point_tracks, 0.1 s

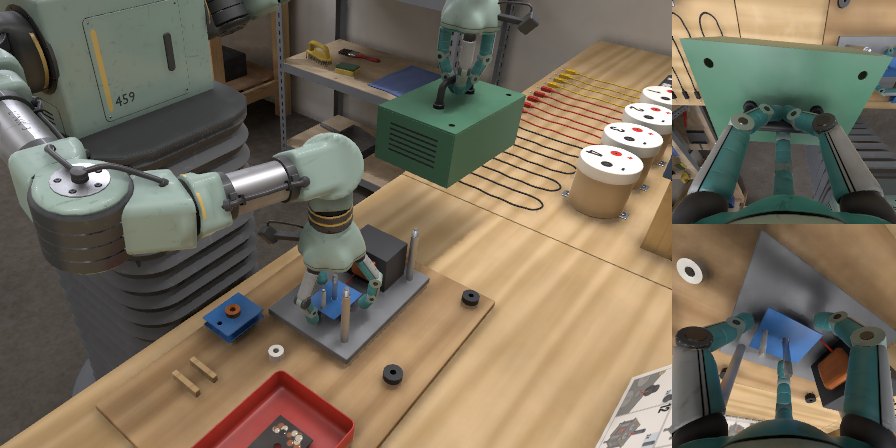R -5 111 819, 2 77 63, 62 -50 60, 77, tips 0 -46 146, 40 23 147, -41 23 146. L 199 -224 871, -2 80 60, -16 59 -79, 0, tips 0 4 146, 5 -5 146, -5 -4 147. Base. Camera 632, 2 -80 -60
0: (330.2, 235.9, 0.743)
1: (311.1, 315.5, 0.790)
2: (351.4, 278.1, 0.848)
3: (0.000, -0.046, 0.146)
4: (0.040, 0.023, 0.147)
5: (-0.041, 0.023, 0.146)
10: (471.5, 6.0, 0.800)
11: (458.7, 86.1, 0.863)
12: (458.4, 81.3, 0.879)
13: (0.000, 0.004, 0.146)
14: (0.005, -0.005, 0.146)
15: (-0.005, -0.004, 0.147)
base: (0.000, 0.000, 0.000)

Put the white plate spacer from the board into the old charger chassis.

0: (330.5, 230.6, 0.738)
1: (311.0, 311.3, 0.785)
2: (351.9, 273.6, 0.843)
3: (0.000, -0.047, 0.146)
4: (0.041, 0.023, 0.147)
10: (471.5, 5.0, 0.799)
11: (459.1, 91.2, 0.844)
12: (458.1, 75.0, 0.898)
13: (0.000, -0.026, 0.123)
14: (-0.030, 0.017, 0.111)
15: (0.031, 0.018, 0.110)
